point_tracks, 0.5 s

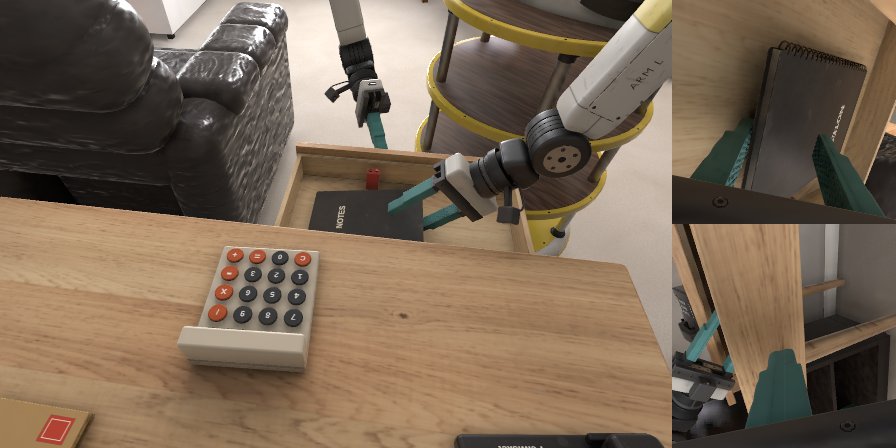R 99 -163 848, 19 92 -33, -6 35 93, 0. L 128 -12 704, -70 39 60, -70 -54 -47, 55. Camera 564, -1 -66 -75
0: (368.3, 103.0, 0.888)
1: (381.2, 145.6, 0.838)
2: (379.6, 150.5, 0.857)
10: (465.1, 187.0, 0.632)
11: (392.4, 204.8, 0.686)
12: (418.2, 227.5, 0.722)

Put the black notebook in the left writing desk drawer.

0: (368.2, 106.0, 0.890)
1: (380.9, 148.8, 0.841)
2: (379.4, 153.6, 0.860)
10: (490.1, 178.0, 0.611)
11: (415.5, 201.5, 0.672)
12: (443.5, 223.3, 0.703)
